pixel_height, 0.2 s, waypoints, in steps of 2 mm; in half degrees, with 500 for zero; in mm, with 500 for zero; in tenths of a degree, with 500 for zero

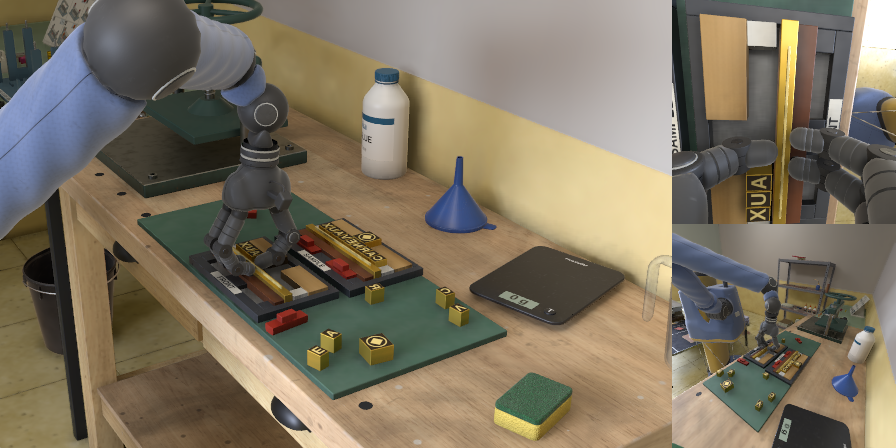R -128 715 1389, -8 99 -7, -84 -11 -53, 10, tips 0 -17 158, 15 14 160, -15 15 159. Base. Camera 1626, 0 42 91, 100 -1 0

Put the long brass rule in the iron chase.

R251268455500500500506t500497500i500504500m500504500 B500500500
